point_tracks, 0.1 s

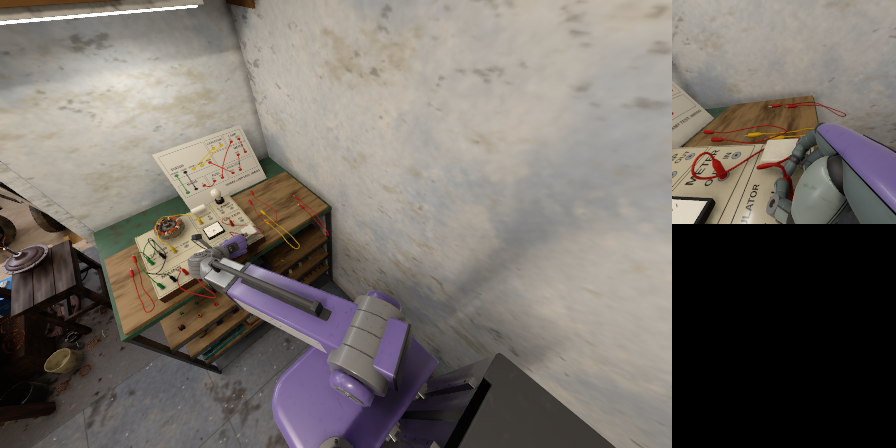R -410 63 921, -39 -4 92, 85 -40 34, 0, tips 20 38 104, 20 55 102, 7 32 70, -8 29 64, -17 31 57. Base. Head -42 50. Camera 1672, 0 -65 -76
0: (234.5, 241.7, 0.810)
1: (232.7, 239.3, 0.917)
2: (237.6, 237.2, 0.924)
3: (0.020, 0.038, 0.104)
4: (0.020, 0.055, 0.102)
5: (0.007, 0.032, 0.070)
6: (-0.008, 0.029, 0.064)
7: (-0.017, 0.031, 0.057)
base: (0.000, 0.000, 0.000)
head: (-0.734, 0.866)

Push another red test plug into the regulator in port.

0: (234.6, 241.8, 0.810)
1: (232.7, 239.2, 0.917)
2: (237.6, 237.2, 0.924)
3: (0.019, 0.040, 0.101)
4: (0.020, 0.055, 0.101)
5: (0.007, 0.034, 0.079)
6: (-0.009, 0.030, 0.071)
7: (-0.017, 0.031, 0.061)
